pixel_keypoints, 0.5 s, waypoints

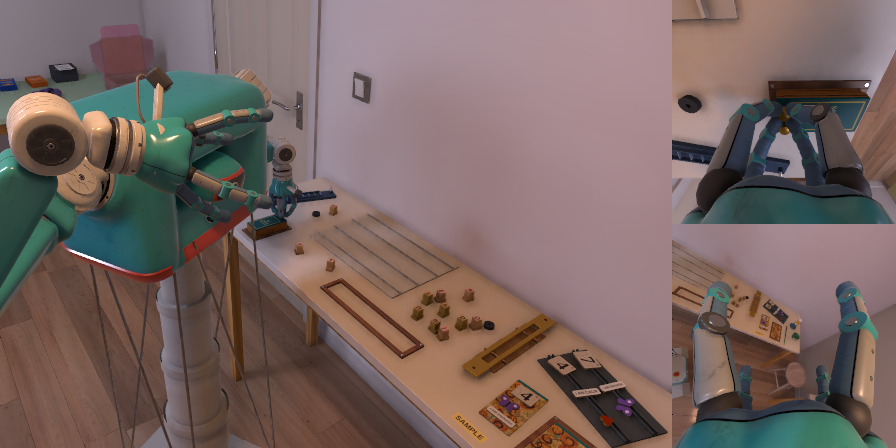R -114 -68 664, 80 10 59, 43 59 -68, 126, tips 0 -73 123, 72 0 123, 0 72 123, -72 0 123. L -170 -35 1732, -5 87 50, -15 49 -86, 10, tips 0 11 123, 12 0 123, 0 -12 123, -12 0 123. Base. Camera 898, 5 -87 -50

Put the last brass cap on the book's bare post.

R307390500389373500426467500 L446434502445488504446483499t500495497i495498497m500507497r506498497 B500500500
